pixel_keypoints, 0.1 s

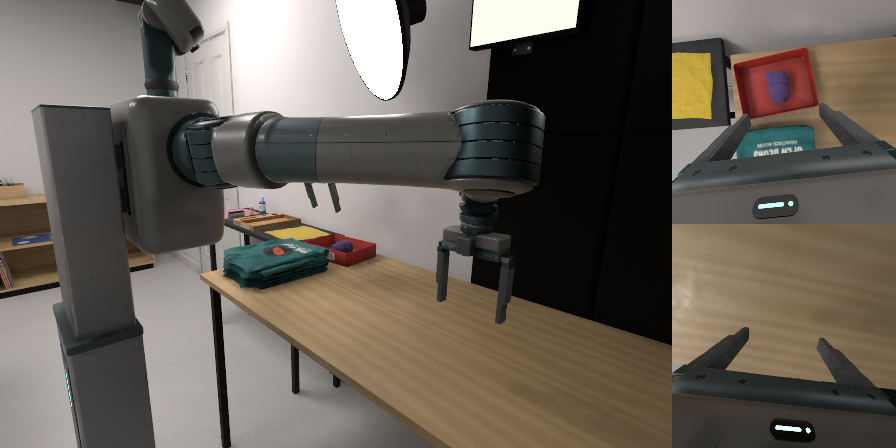R 289 176 821, -1 98 22, 65 17 -74, 128. L -41 -71 1539, 25 86 44, 69 16 -70, 128. Base. Camera 512, 0 -97 -22

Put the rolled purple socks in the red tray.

R636541500 L474423463496469463471462466 B500500500
